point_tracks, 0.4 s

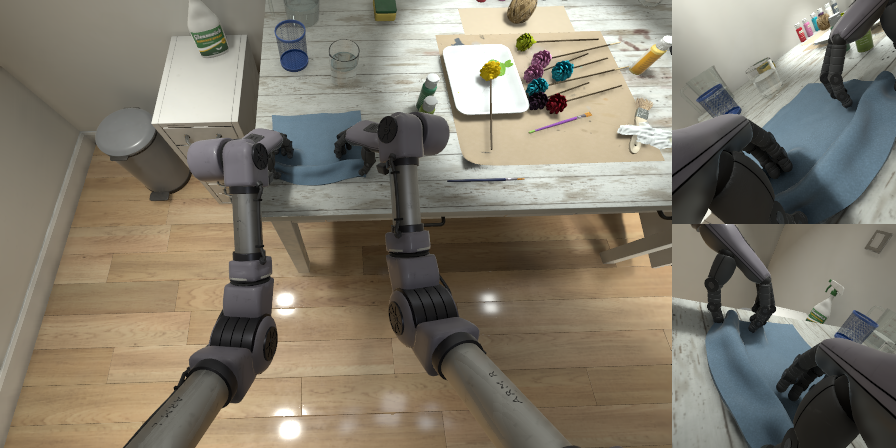R 38 -153 744, -20 38 90, -71 -69 13, 54, tips 14 12 124, 24 80 125, 5 81 125, -14 80 122, -35 81 109. L -132 -147 743, 16 29 94, -35 91 -22, 43, tips 15 -19 124, 23 -76 125, 5 -78 125, -13 -76 122, -34 -76 109. Base. Camera 1419, 0 -36 -93
0: (364.6, 127.8, 0.636)
1: (361.4, 170.5, 0.739)
2: (339.6, 150.5, 0.749)
3: (0.014, 0.012, 0.124)
4: (0.024, 0.080, 0.125)
5: (0.005, 0.081, 0.125)
6: (-0.014, 0.080, 0.122)
7: (-0.035, 0.081, 0.109)
10: (261.8, 135.1, 0.630)
11: (275.8, 174.2, 0.736)
12: (285.8, 151.7, 0.750)
13: (0.015, -0.019, 0.124)
14: (0.023, -0.076, 0.125)
15: (0.005, -0.078, 0.125)
16: (-0.013, -0.076, 0.122)
17: (-0.034, -0.076, 0.109)
base: (0.000, 0.000, 0.000)

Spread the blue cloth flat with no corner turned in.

0: (365.7, 131.7, 0.636)
1: (362.0, 173.7, 0.740)
2: (340.6, 153.8, 0.749)
3: (0.015, 0.013, 0.124)
5: (0.005, 0.081, 0.126)
7: (-0.035, 0.080, 0.110)
10: (261.6, 139.4, 0.630)
11: (276.5, 176.2, 0.737)
12: (285.1, 156.7, 0.749)
13: (0.015, -0.022, 0.123)
14: (0.023, -0.072, 0.125)
15: (0.005, -0.073, 0.125)
16: (-0.013, -0.068, 0.122)
17: (-0.033, -0.070, 0.109)
